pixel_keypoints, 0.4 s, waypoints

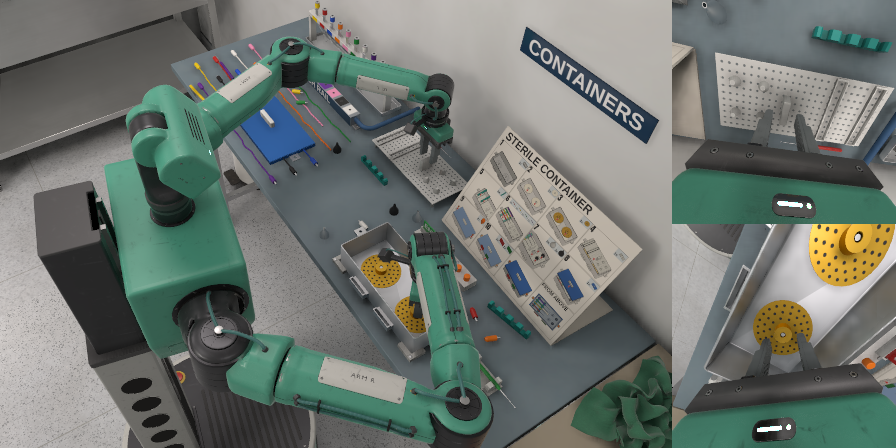R 190 183 1435, 1 63 78, 23 -76 61, 38. L 250 -187 1702, 0 64 77, -52 -65 55, 32. Base. Camera 1274, 0 -63 -77

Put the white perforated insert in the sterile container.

R626555468614614473621591467 L595355512 B500500500
